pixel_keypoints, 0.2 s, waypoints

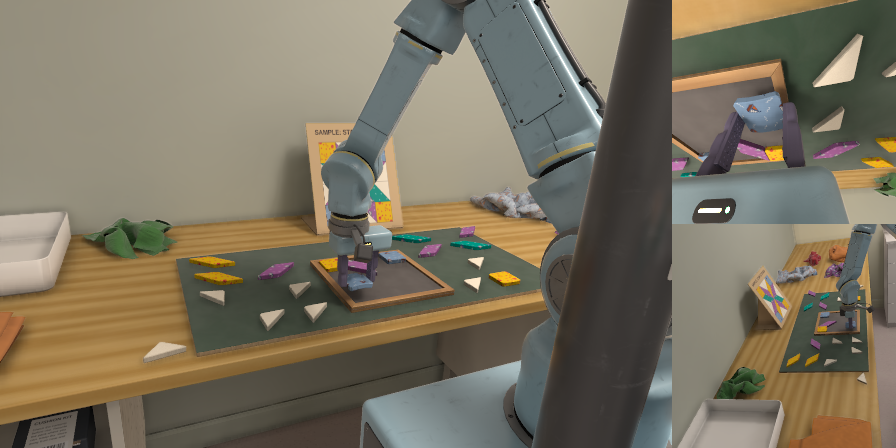R 17 96 815, -5 95 31, -90 9 -43, 45. Base. Camera 405, 4 -95 -32

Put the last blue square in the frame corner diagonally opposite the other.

R517490506529582502498589508 B500500500
